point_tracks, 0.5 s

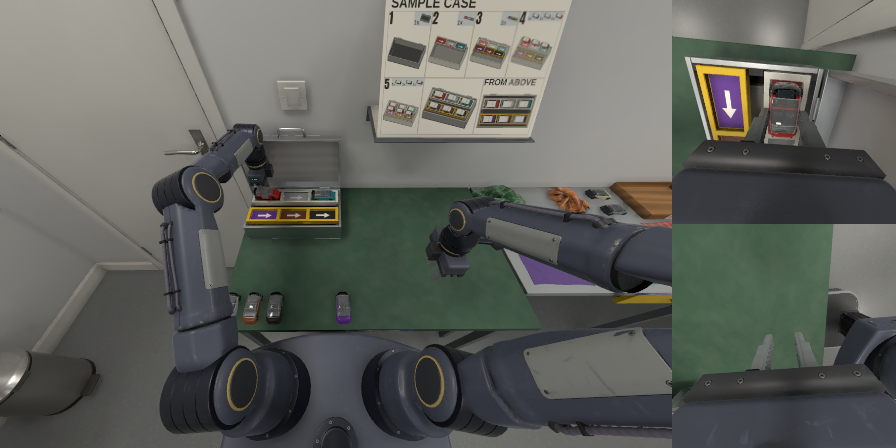R 262 122 599, 0 61 79, 0 79 -61, 30. L -263 -125 842, 0 61 80, 0 -80 61, 42. Base. Head 0 52. Camera 706, 0 -61 -79
0: (451.2, 244.5, 0.505)
1: (430.5, 260.3, 0.615)
2: (435.5, 277.4, 0.584)
10: (256.3, 163.6, 0.746)
11: (266.6, 184.0, 0.861)
12: (263.5, 195.6, 0.823)
base: (0.000, 0.000, 0.000)
head: (0.001, 0.909)

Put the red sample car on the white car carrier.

0: (451.2, 244.4, 0.505)
1: (430.4, 260.2, 0.615)
2: (435.4, 277.3, 0.584)
10: (257.5, 164.4, 0.750)
11: (267.5, 185.1, 0.862)
12: (264.7, 195.6, 0.828)
